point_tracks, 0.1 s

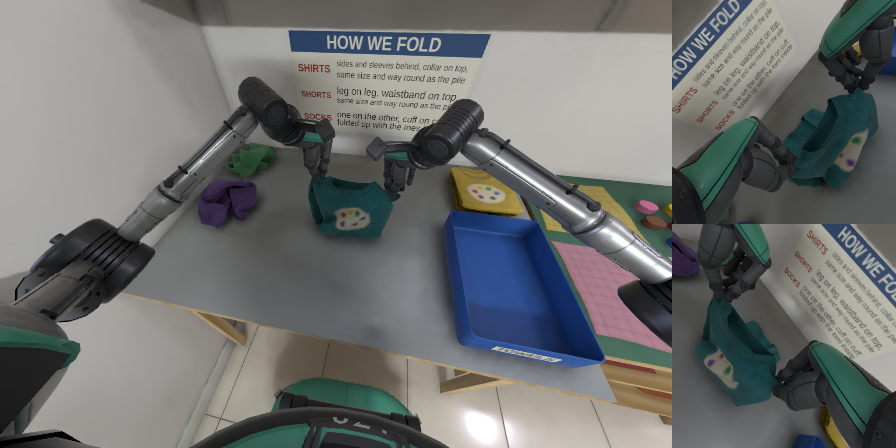R 130 -81 524, 2 64 77, -20 -75 63, 0, tips 16 37 125, 21 52 126, 4 49 126, -12 47 122, -28 49 109. L -38 -121 543, 2 65 76, -54 65 -54, 0, tips 15 -34 124, 21 -46 124, 7 -45 124, -13 -47 121, -27 -49 109. Base. Head 9 43. Camera 522, -2 -65 -76
0: (401.0, 141.4, 0.432)
1: (391.9, 191.3, 0.518)
2: (388.9, 185.7, 0.530)
3: (0.016, 0.037, 0.125)
4: (0.021, 0.052, 0.126)
5: (0.004, 0.049, 0.126)
6: (-0.012, 0.047, 0.122)
7: (-0.028, 0.049, 0.109)
10: (314.8, 124.3, 0.451)
11: (317.0, 175.2, 0.537)
12: (321.7, 170.8, 0.548)
13: (0.015, -0.034, 0.124)
14: (0.021, -0.046, 0.124)
15: (0.007, -0.045, 0.124)
16: (-0.013, -0.047, 0.121)
17: (-0.027, -0.049, 0.109)
base: (0.000, 0.000, 0.000)
head: (0.151, 0.751)

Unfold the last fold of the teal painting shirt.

0: (401.5, 143.6, 0.429)
1: (392.2, 193.5, 0.515)
2: (389.2, 187.8, 0.528)
3: (0.019, 0.070, 0.109)
4: (0.019, 0.030, 0.116)
5: (0.005, 0.040, 0.121)
6: (-0.012, 0.048, 0.122)
10: (314.2, 126.6, 0.448)
11: (316.4, 177.4, 0.534)
12: (321.3, 173.0, 0.545)
13: (0.019, -0.063, 0.110)
14: (0.019, -0.030, 0.116)
15: (0.005, -0.039, 0.121)
head: (0.149, 0.750)
